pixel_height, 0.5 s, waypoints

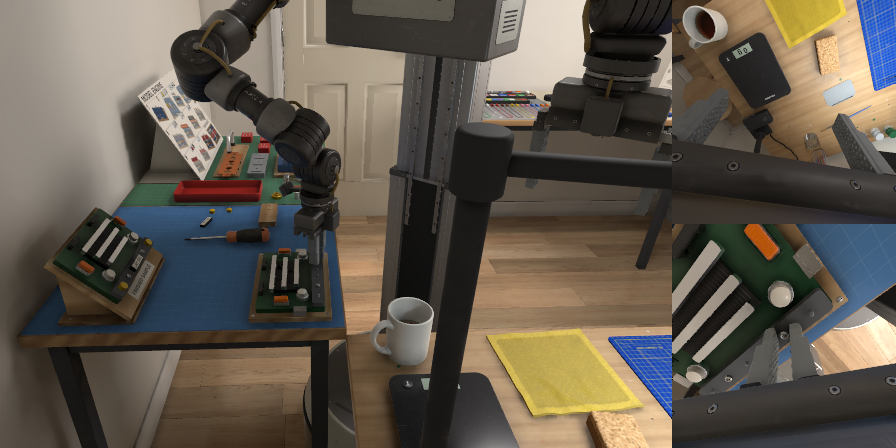R -32 544 881, 0 100 0, 44 0 90, 14. L 298 227 525, 0 100 0, 81 0 -59, 110. Camera 590, 1 47 88, 100 -2 0

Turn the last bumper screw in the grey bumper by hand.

R316255046500359500500 L584188363
